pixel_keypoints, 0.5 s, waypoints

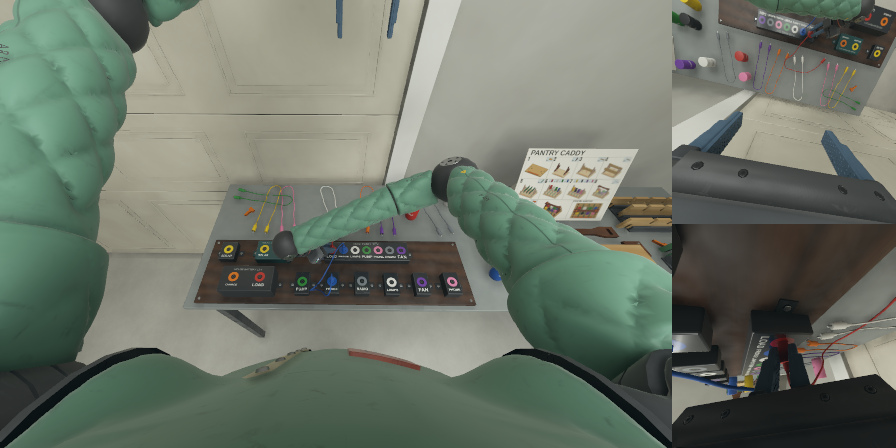R -22 90 857, 62 12 78, -49 -71 50, 13. L 70 -466 553, 0 58 82, -100 0 0, 110. Base. Head 0 54. Camera 817, 0 -58 -82

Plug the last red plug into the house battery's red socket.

R471531494496541491490526499 L534118500 B500500500 E500500
